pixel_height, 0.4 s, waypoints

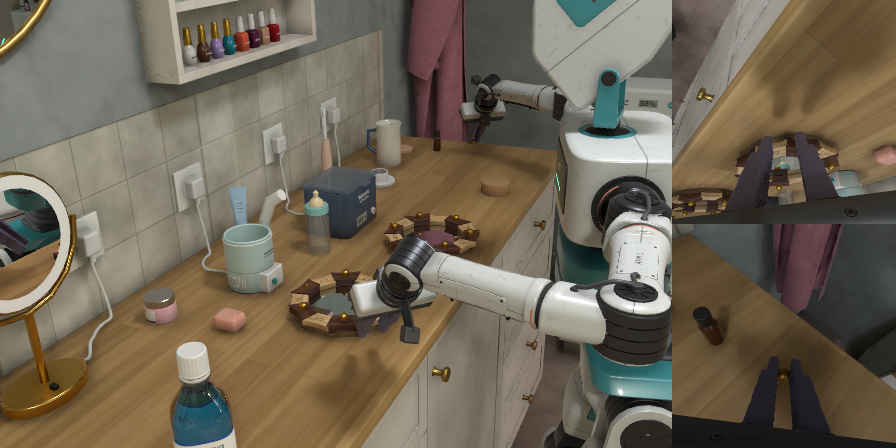R 413 668 2225, -7 78 63, 99 -1 12, 15. L 32 653 1066, -21 76 61, -95 0 -32, 29. Base. Camera 715, -2 39 92, 100 5 0

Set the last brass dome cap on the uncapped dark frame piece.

R457147058486456489485 L372326063
